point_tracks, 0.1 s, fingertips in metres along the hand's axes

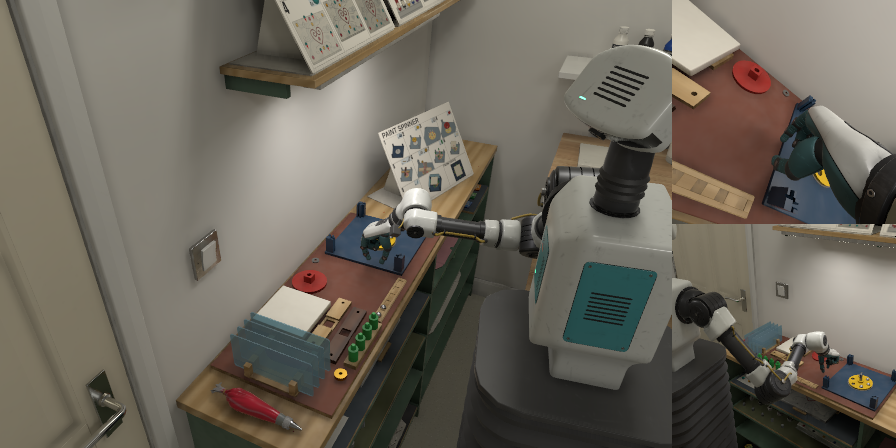R 112 97 1516, 1 84 54, -89 -24 38, 13, tips 15 27 124, 15 67 125, 7 44 74, -10 40 66, -21 39 60. Base. Camera 970, -1 -84 -54
0: (375.6, 221.7, 1.451)
1: (379.7, 258.5, 1.509)
2: (368.9, 255.4, 1.522)
3 thumb: (0.015, 0.027, 0.124)
4 index: (0.015, 0.067, 0.125)
5 middle: (0.007, 0.044, 0.074)
6 ring: (-0.010, 0.040, 0.066)
7 little: (-0.021, 0.039, 0.060)
base: (0.000, 0.000, 0.000)

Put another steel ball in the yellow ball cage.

0: (378.4, 231.9, 1.404)
1: (382.6, 269.5, 1.463)
2: (371.3, 266.9, 1.474)
3 thumb: (0.016, 0.027, 0.124)
5 middle: (0.006, 0.044, 0.074)
6 ring: (-0.010, 0.040, 0.067)
7 little: (-0.021, 0.039, 0.059)
